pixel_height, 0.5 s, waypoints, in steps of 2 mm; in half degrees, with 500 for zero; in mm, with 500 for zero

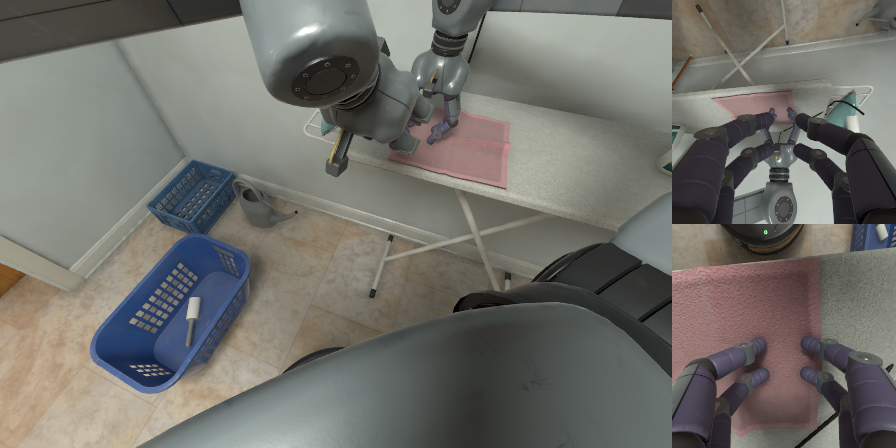R 210 413 563, 0 100 0, -90 0 43, 42, tips 22 -30 176, 22 31 176, -22 31 176, -22 -30 176. L 81 262 368, 37 71 60, -85 0 52, 25, tips 22 22 176, 22 -22 176, -22 -22 176, -22 22 176. Camera 1313, 0 83 56, 100 0 0

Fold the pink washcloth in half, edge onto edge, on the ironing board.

R423109470500499500494t500505500i500495500m500496499r500504500 L392125510500500500501i500500500m500500500r500500500
